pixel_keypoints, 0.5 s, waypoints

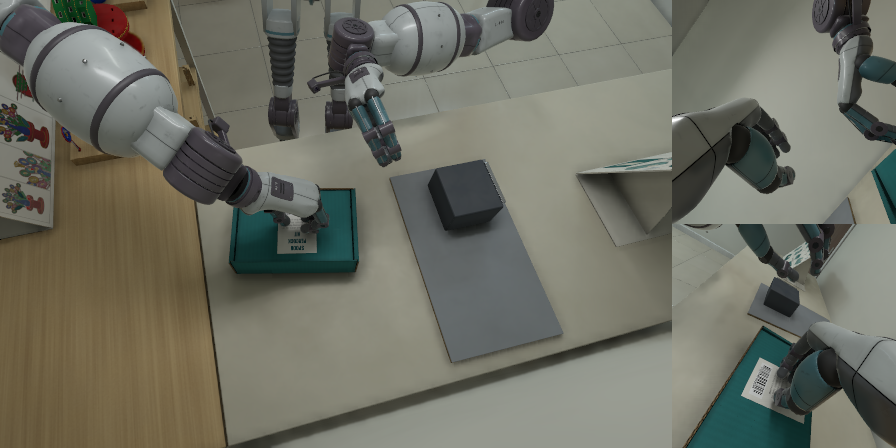R -79 -9 777, -4 40 92, 100 3 3, 19, tips 21 38 154, 30 77 155, 6 78 154. L 86 -124 708, 40 91 10, 10 -15 98, 25, tips 21 -36 153, 30 -81 155, 6 -81 154. Base. Camera 1633, 4 -40 -92

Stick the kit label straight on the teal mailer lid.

R455431504449476503469477503t500500500i500500500m500499500 L521298500547394497548394504t499499500i500500500m500501500 B500500500
